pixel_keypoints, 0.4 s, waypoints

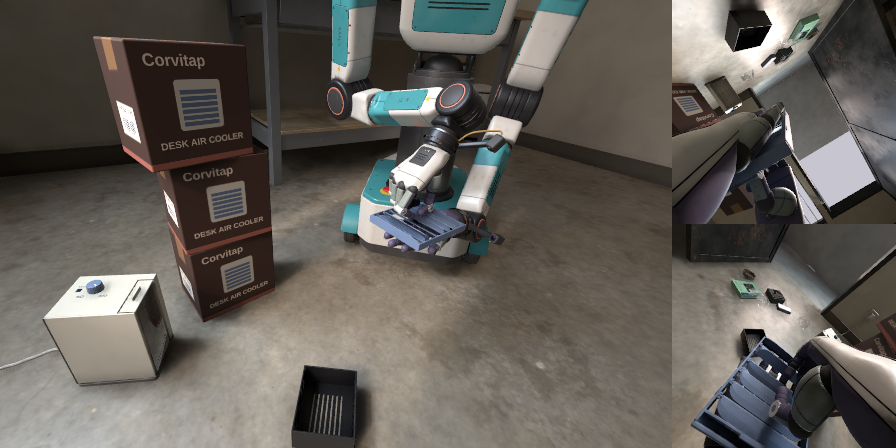R 150 -9 612, -1 86 51, -81 29 -51, 0, tips 18 34 104, 19 61 104, 6 37 87, -9 31 79, -18 33 70. L 182 -32 578, -27 -57 -78, 77 -61 17, 26, tips 55 -104 74, 27 -140 93, 4 -151 96, -18 -143 91, -40 -120 81. Camera 575, 5 -87 -49

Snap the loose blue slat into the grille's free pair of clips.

R587406505t500500500i500500500m500500500r500500499l500499501 L600523500609459501589484499t499500500i500500500m500500501r500500500l500500500
